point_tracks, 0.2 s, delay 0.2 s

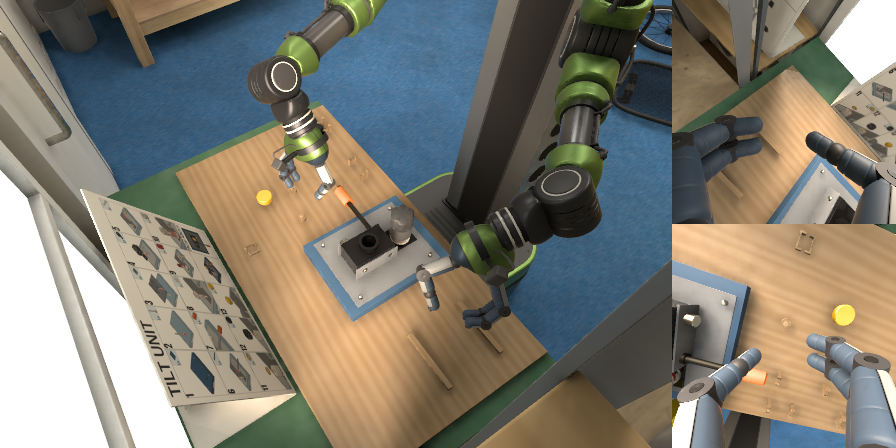R -62 -79 977, -6 60 79, -82 -48 30, 48, tips 0 -33 146, 12 32 147, -12 32 146. L 172 140 720, -34 87 35, -93 -36 -1, 40, tips 0 29 130, 12 -28 130, -12 -28 131. Base. Camera 886, -4 -55 -83
0: (305.4, 141.4, 0.882)
1: (318.1, 192.3, 0.967)
2: (291.4, 177.2, 0.987)
3: (0.000, -0.033, 0.146)
4: (0.012, 0.032, 0.147)
5: (-0.012, 0.032, 0.146)
10: (483.8, 247.8, 0.679)
11: (429.8, 308.7, 0.720)
12: (466.7, 322.7, 0.721)
13: (0.000, 0.029, 0.130)
14: (0.012, -0.028, 0.130)
15: (-0.012, -0.028, 0.131)
base: (0.000, 0.000, 0.000)

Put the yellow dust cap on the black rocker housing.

0: (264.3, 142.9, 0.946)
1: (276.5, 193.0, 1.026)
2: (254.3, 176.8, 1.050)
10: (483.5, 247.8, 0.679)
11: (429.7, 308.7, 0.720)
12: (466.4, 322.6, 0.721)
15: (-0.012, -0.028, 0.130)
